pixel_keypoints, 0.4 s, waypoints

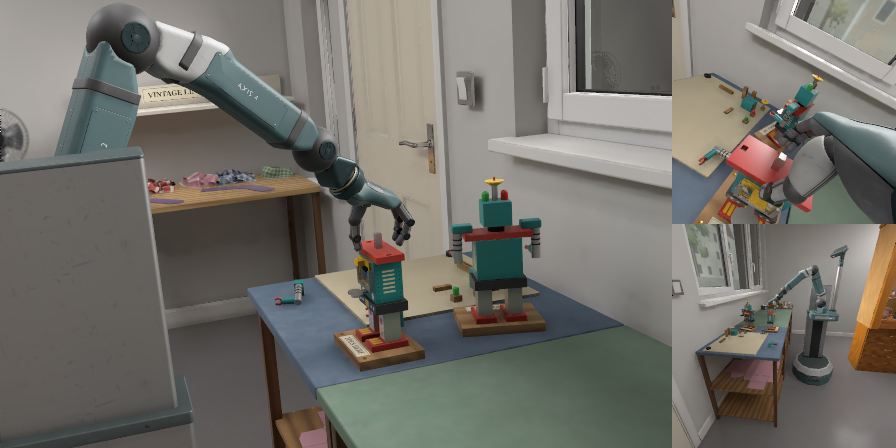R 77 30 1412, 4 87 49, 96 -18 24, 61, tips 15 9 124, 24 85 125, 6 85 125. Base. Camera 557, -8 -97 -22

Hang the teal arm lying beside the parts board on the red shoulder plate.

R539416496520510497559499496t500499500i500500500m500500500 B500500500
